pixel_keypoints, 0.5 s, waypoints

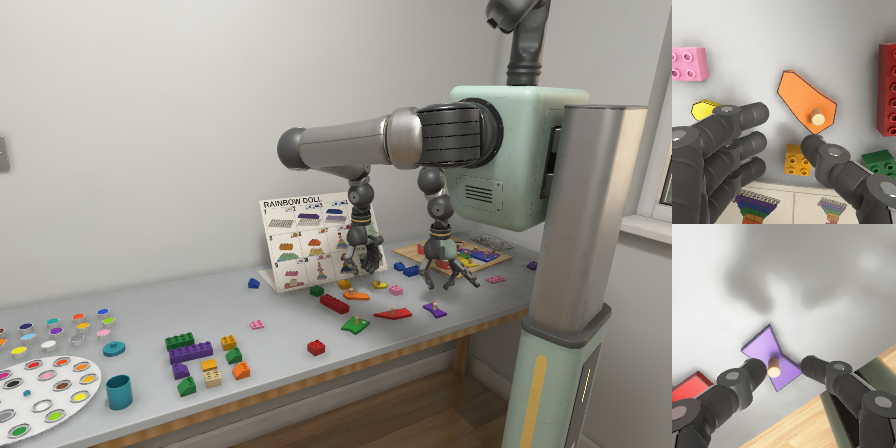R 303 177 1247, 4 96 28, 99 -1 -12, 24, tips 0 -22 145, 23 102 129, 0 20 147, -23 103 129. L 79 135 1301, 3 94 33, -87 18 -45, 24, tips 0 22 145, 23 -20 146, 0 -20 147, -23 -20 147. Base. Camera 608, 3 -95 -30

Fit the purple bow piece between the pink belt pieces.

R600544481590602482608601484t500500500i500500500m500500500r500499500 L524509500517566498532561502t500500500i500500500m500500500r500501500 B500500500
